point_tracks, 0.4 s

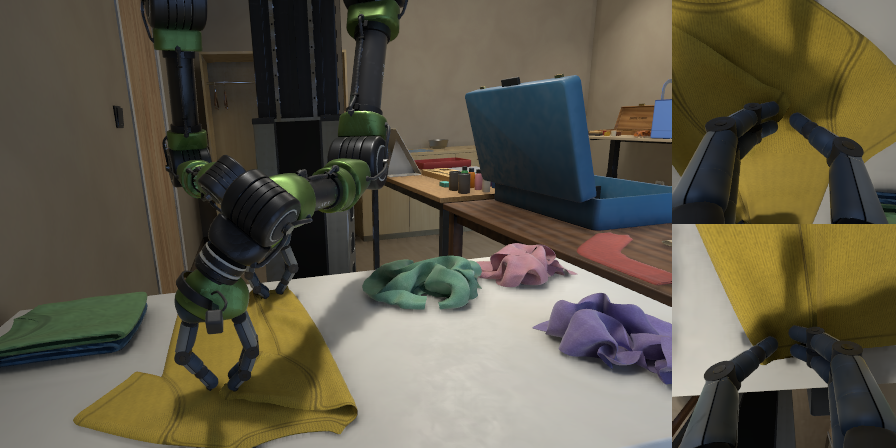R -130 130 866, 4 97 24, -98 9 -19, 12, tips 0 -15 146, 12 14 147, -12 14 147. L -152 203 571, 4 97 24, -98 9 -19, 11, tips 0 15 146, 12 -14 147, -12 -14 147. Base. Camera 1149, -4 -97 -24
0: (266.4, 230.0, 0.837)
1: (278.9, 286.1, 0.869)
2: (263.0, 288.0, 0.863)
3: (0.000, -0.015, 0.146)
4: (0.012, 0.014, 0.147)
5: (-0.012, 0.014, 0.147)
10: (211.2, 291.4, 0.542)
11: (209.3, 376.8, 0.568)
12: (233.4, 373.0, 0.574)
13: (0.000, 0.015, 0.146)
14: (0.012, -0.014, 0.147)
15: (-0.012, -0.014, 0.147)
base: (0.000, 0.000, 0.000)

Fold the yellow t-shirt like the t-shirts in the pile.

0: (270.7, 229.8, 0.838)
1: (282.9, 286.0, 0.870)
2: (267.1, 287.8, 0.864)
3: (0.000, -0.015, 0.145)
4: (0.012, 0.014, 0.146)
5: (-0.012, 0.015, 0.146)
10: (209.4, 285.4, 0.539)
11: (207.4, 371.4, 0.565)
12: (231.6, 367.8, 0.571)
14: (0.012, -0.013, 0.147)
